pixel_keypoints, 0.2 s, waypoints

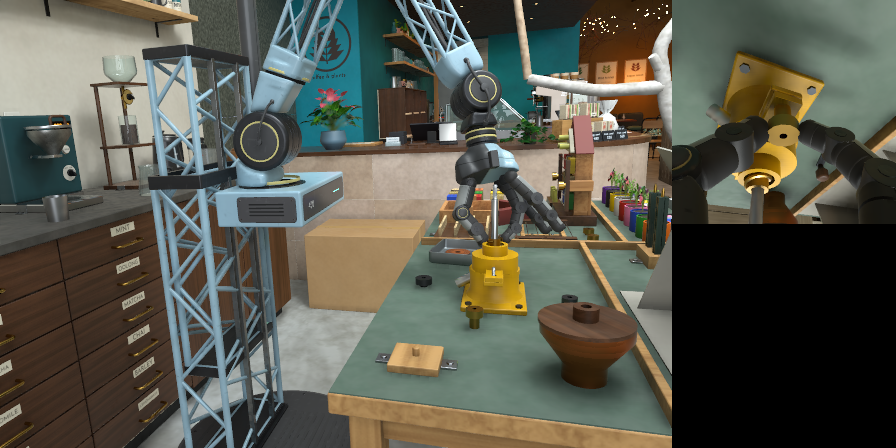R 307 20 968, 11 99 -10, 99 -11 1, 21, tips 0 -24 175, 30 112 166, 0 21 177, -30 111 168. Camera 349, -6 -98 -21

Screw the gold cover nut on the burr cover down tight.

R657423498650513504664513493t500517493i500492505m500473488r500492505
